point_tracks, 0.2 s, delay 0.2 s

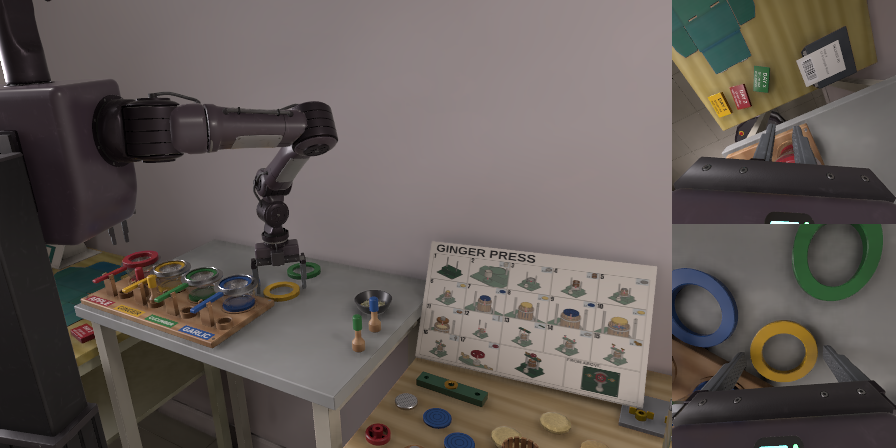R -145 164 1410, 7 94 33, 99 -11 10, 110. L -637 44 1572, 7 94 33, 88 -21 42, 24. Base. Camera 636, -7 -94 -33
0: (275.4, 242.9, 1.370)
1: (255.5, 288.0, 1.403)
2: (304.5, 282.1, 1.417)
10: (111.0, 199.1, 1.532)
11: (127.0, 236.4, 1.581)
12: (111.4, 239.7, 1.563)
base: (0.000, 0.000, 0.000)

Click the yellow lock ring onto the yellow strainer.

0: (275.8, 244.9, 1.372)
1: (260.9, 289.3, 1.406)
2: (300.1, 284.6, 1.417)
10: (110.8, 199.1, 1.532)
11: (126.9, 236.4, 1.581)
12: (111.3, 239.7, 1.562)
